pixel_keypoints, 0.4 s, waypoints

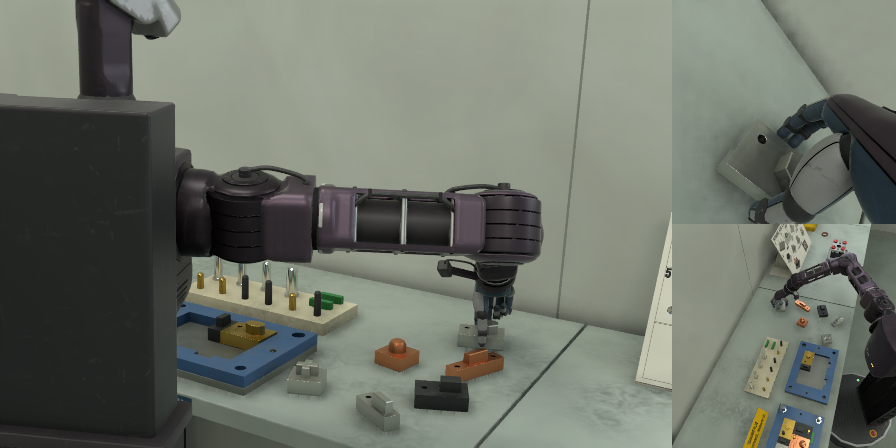R 242 178 1483, -3 97 25, 18 -24 95, 59, tips 12 3 104, 20 75 105, 5 75 105, -8 34 55, -18 33 50. Base. Camera 1371, 3 -97 -25

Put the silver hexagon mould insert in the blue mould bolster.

R649557500643671504645650495t500508500i500493500m500493500r499500500l500500500 B500500500
